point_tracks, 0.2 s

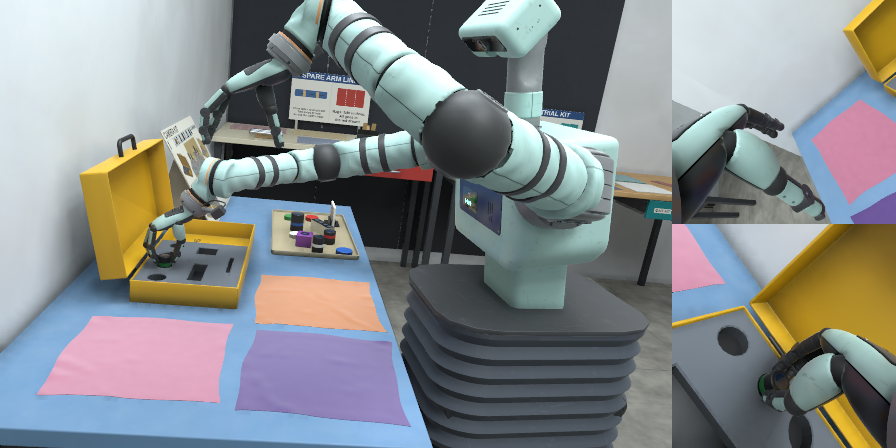R -358 70 1174, -14 95 28, -95 -6 -30, 19, tips 12 22 104, 18 54 106, 3 53 105. L -130 -120 790, -10 96 28, 98 5 19, 81, tips 13 10 103, 18 -89 104, 3 -90 105. Base. Camera 488, 11 -96 -28
0: (166.9, 201.1, 1.141)
1: (173.0, 256.8, 1.180)
2: (153.5, 256.1, 1.168)
3: (0.012, 0.022, 0.104)
4: (0.018, 0.054, 0.106)
5: (0.003, 0.053, 0.105)
10: (247.8, 48.1, 0.757)
11: (278.4, 140.1, 0.799)
12: (205.8, 134.3, 0.780)
13: (0.013, 0.010, 0.103)
14: (0.018, -0.089, 0.104)
15: (0.003, -0.090, 0.105)
base: (0.000, 0.000, 0.000)

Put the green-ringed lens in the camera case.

0: (166.9, 201.4, 1.141)
1: (173.4, 257.1, 1.180)
2: (153.0, 256.3, 1.168)
3: (0.012, 0.021, 0.104)
4: (0.018, 0.055, 0.105)
5: (0.003, 0.054, 0.105)
10: (247.8, 48.2, 0.757)
11: (278.3, 140.2, 0.800)
12: (205.7, 134.4, 0.780)
